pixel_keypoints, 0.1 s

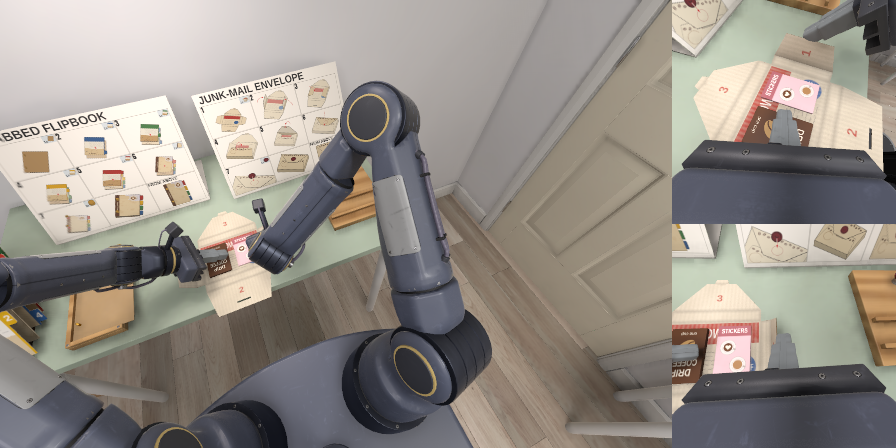R -170 18 777, -20 -16 97, 91 -39 13, 0. L -303 81 768, 59 -1 81, 62 65 -44, 0. Base. Camera 701, 0 -57 -82

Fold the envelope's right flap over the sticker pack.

R428524484 L340553505387550505384542505 B500500500
